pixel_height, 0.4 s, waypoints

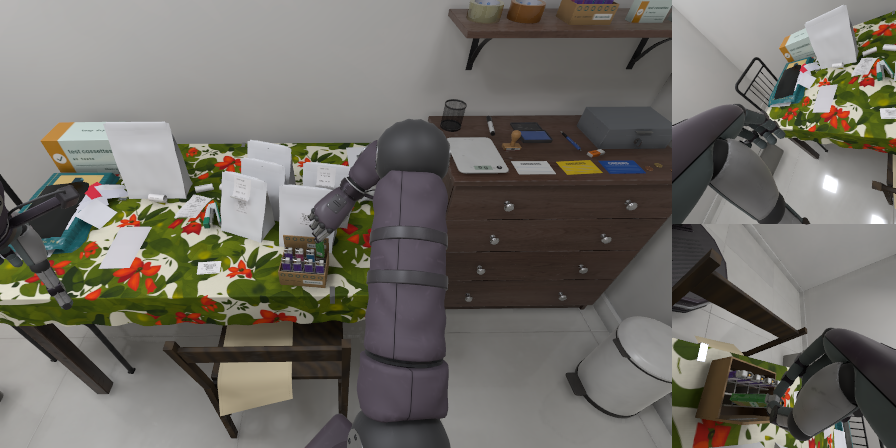R -38 691 666, -38 89 25, -55 0 -84, 0, tips 15 32 139, 15 52 140, 7 35 69, -9 34 61, -22 35 54. L -437 447 344, 0 100 0, 72 0 -70, 114, tips 15 24 137, 21 -109 141, 4 -109 141, -13 -110 136, -28 -111 118. Camera 837, 0 70 72, 100 0 0

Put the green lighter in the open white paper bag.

R320228171500500500500t501508497i501491496m500502497r499503496l499501498 L049275390500500500500
